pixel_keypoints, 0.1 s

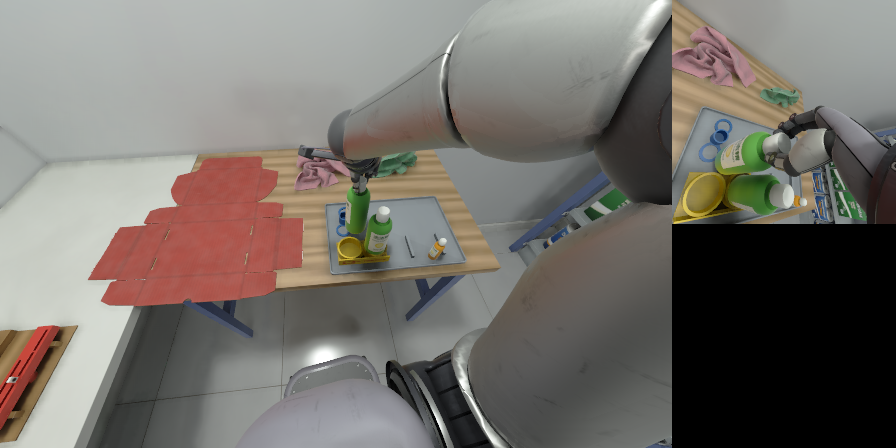R 55 -92 509, 0 59 81, 44 -72 53, 21, tips 12 22 104, 21 55 105, 6 55 105, -8 36 47. Base. Camera 573, 0 -59 -81

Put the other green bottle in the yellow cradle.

R527367486520445495521433482t503528488i497484495m499486494r500500500 B500500500
